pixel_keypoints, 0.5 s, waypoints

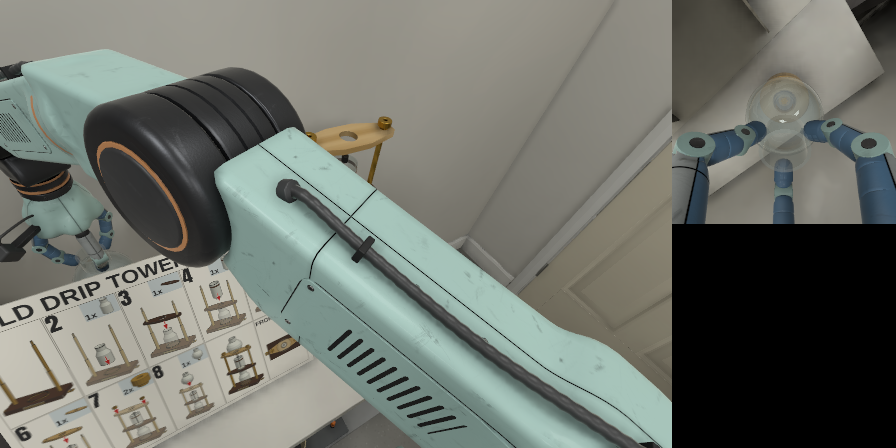R -410 52 556, -12 68 72, -77 -52 36, 38, tips 0 -27 146, 24 15 147, -23 13 146. Base. Camera 657, 13 -68 -72

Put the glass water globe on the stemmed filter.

R226407425269510443254490433t500520492i475484487m523488488 B500500500
